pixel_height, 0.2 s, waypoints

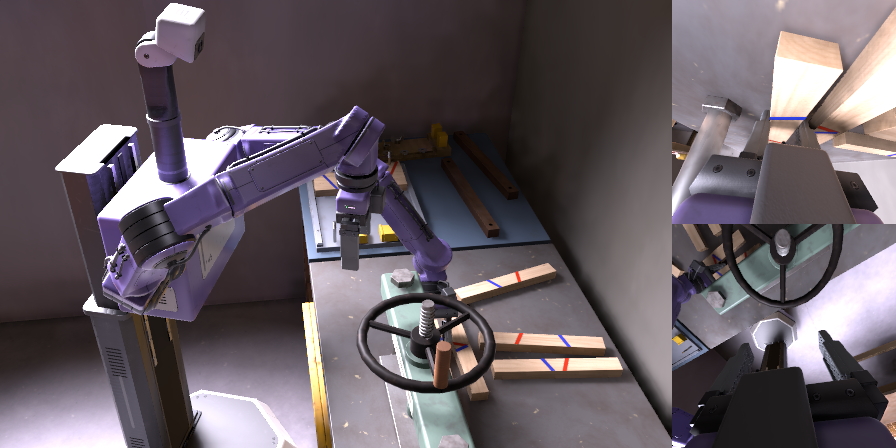R 24 737 1001, 0 100 0, -22 0 -98, 94. L 212 1173 1187, 4 82 -57, 100 0 7, 37. Base. Camera 1197, -1 57 82, 100 1 0

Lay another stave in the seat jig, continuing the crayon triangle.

L437343038500499500463 B500500500
